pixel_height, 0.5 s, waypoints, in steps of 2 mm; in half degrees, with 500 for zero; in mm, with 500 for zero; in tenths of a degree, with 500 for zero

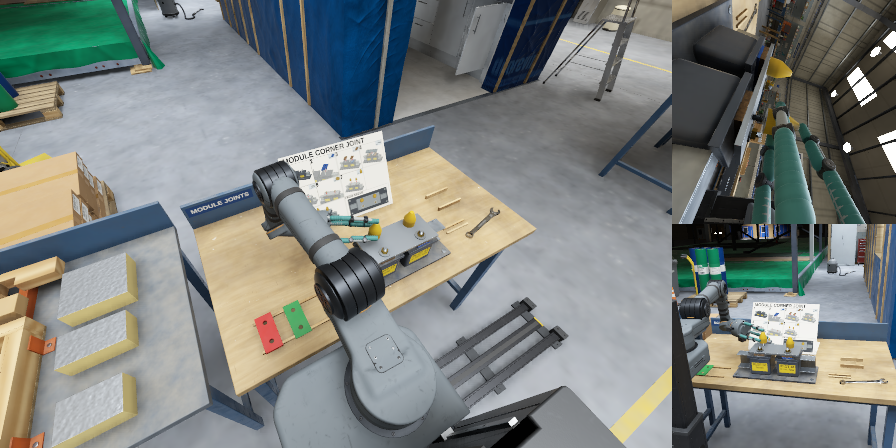R 114 647 544, 100 1 -3, 3 -48 88, 46. Base. Camera 1637, 0 76 66, 100 0 0

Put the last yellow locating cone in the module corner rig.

R372229490500500500490 B500500500
